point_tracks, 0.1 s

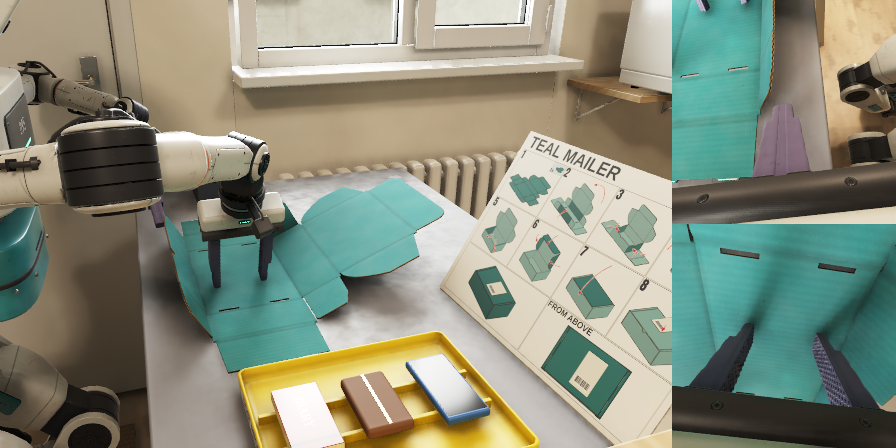R -167 88 1020, -13 71 69, -94 13 -31, 70. L -360 -8 1199, 34 89 -30, -91 23 -35, 0. Base. Camera 500, 0 -92 -39
0: (240.1, 224.8, 0.938)
1: (264.1, 269.9, 1.034)
2: (212.9, 277.9, 1.007)
10: (144.6, 168.3, 1.235)
11: (153.8, 220.1, 1.196)
12: (163.8, 217.9, 1.203)
base: (0.000, 0.000, 0.000)

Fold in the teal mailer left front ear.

0: (241.0, 229.1, 0.941)
1: (264.9, 273.9, 1.037)
2: (213.8, 281.9, 1.010)
10: (140.1, 179.1, 1.207)
11: (148.9, 232.7, 1.167)
12: (159.2, 230.4, 1.174)
